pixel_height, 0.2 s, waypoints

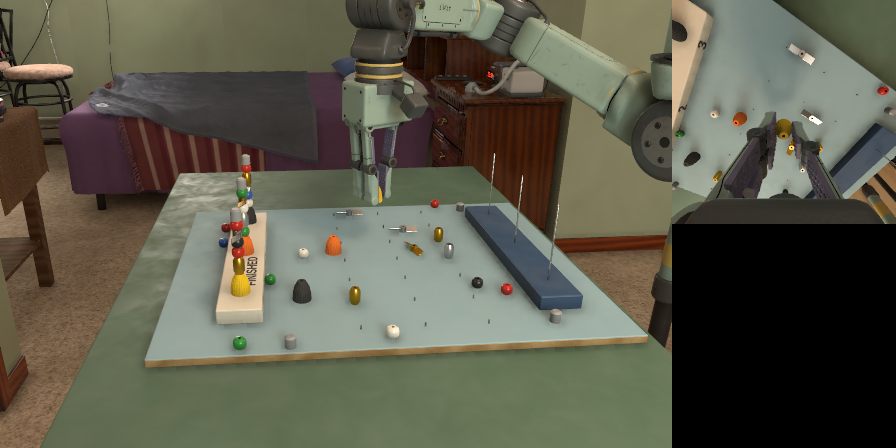R 55 268 822, -1 100 0, 81 0 58, 19. Base. Camera 355, 0 37 93, 100 0 0

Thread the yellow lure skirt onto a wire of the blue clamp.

R398181103499482499496 B500500500
